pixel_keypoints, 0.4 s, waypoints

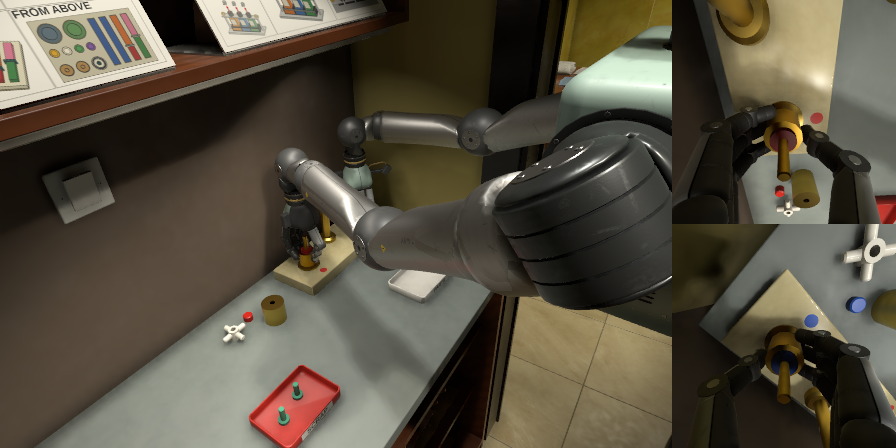R 66 -36 1206, 10 84 53, 24 49 -84, 35, tips 0 -26 145, 23 21 145, 0 27 147, -23 22 145. L -70 71 1055, 11 86 51, 71 29 -64, 35, tips 0 26 144, 23 -18 145, 0 -26 146, -23 -19 145. Base. Camera 664, -9 -85 -51

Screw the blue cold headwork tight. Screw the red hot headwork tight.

R519422499525475491519485507t500513496i500496499m500491498r500496499 L462478499469548499470535498t500486496i500502500m500510498r500502500 B500500500
